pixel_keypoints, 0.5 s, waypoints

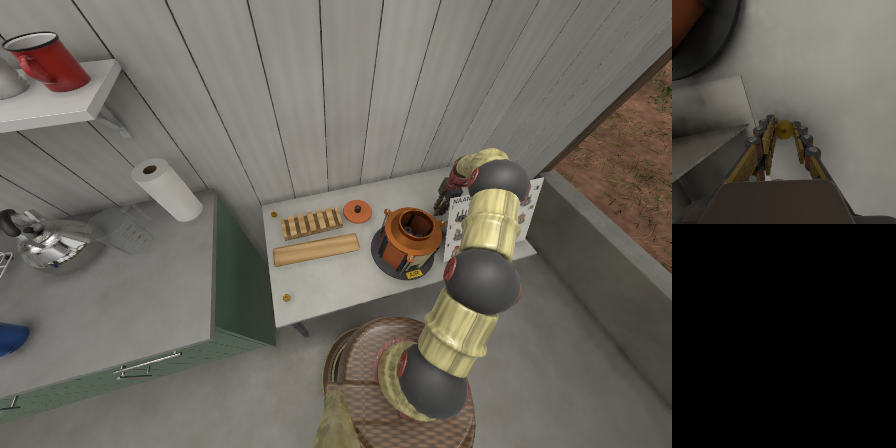R 497 -71 1092, 1 54 84, -10 -84 53, 27. Base. Camera 924, 0 -54 -84

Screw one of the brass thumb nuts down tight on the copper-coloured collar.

R634405296621444320616435315 B500500500
